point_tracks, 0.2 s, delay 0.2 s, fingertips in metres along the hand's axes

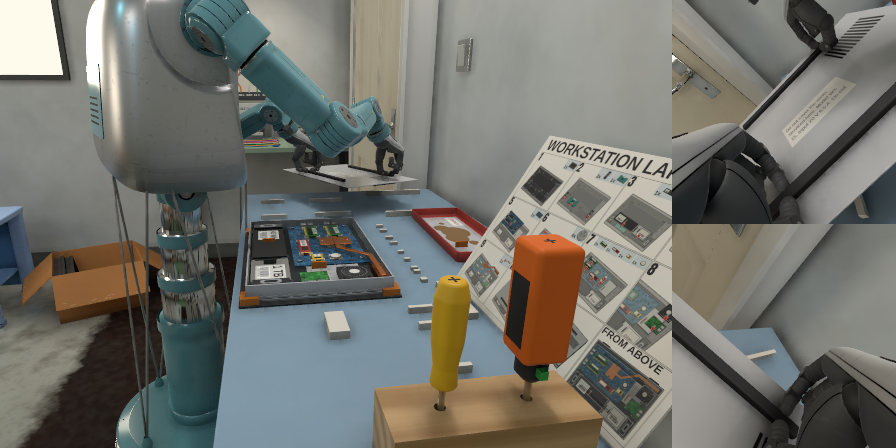R 160 -139 1352, 0 95 31, 83 -17 54, 1, tips 18 35 106, 19 57 108, 6 45 63. L -83 -155 1394, -1 95 31, -83 17 -54, 1, tips 18 -34 107, 19 -56 108, 6 -45 63. Base. Camera 348, 0 -95 -30
0: (390.3, 135.7, 1.315)
1: (385.9, 176.8, 1.346)
2: (391.3, 176.0, 1.358)
3 thumb: (0.018, 0.035, 0.106)
4 index: (0.019, 0.057, 0.108)
5 middle: (0.006, 0.045, 0.063)
10: (307.3, 133.1, 1.357)
11: (304.9, 173.0, 1.388)
12: (310.8, 172.2, 1.399)
13 thumb: (0.018, -0.034, 0.107)
14 index: (0.019, -0.056, 0.108)
15 middle: (0.006, -0.045, 0.063)
base: (0.000, 0.000, 0.000)

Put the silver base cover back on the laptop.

0: (390.1, 135.6, 1.314)
1: (385.9, 176.7, 1.346)
2: (391.1, 175.9, 1.357)
3 thumb: (0.019, 0.049, 0.098)
4 index: (0.021, 0.042, 0.098)
10: (307.4, 133.0, 1.356)
11: (305.1, 172.9, 1.388)
12: (310.7, 172.2, 1.399)
13 thumb: (0.020, -0.050, 0.098)
14 index: (0.022, -0.043, 0.099)
base: (-0.032, -0.034, -0.073)
